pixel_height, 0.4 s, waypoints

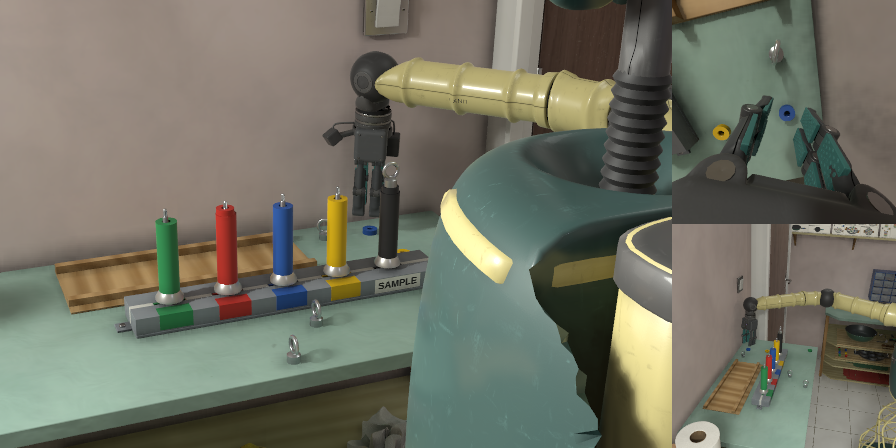R 70 643 1673, -2 100 5, 10 -5 99, 40. Base. Camera 709, 1 38 92, 100 -2 0

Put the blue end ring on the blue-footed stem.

R370204055501501500500 B500500500
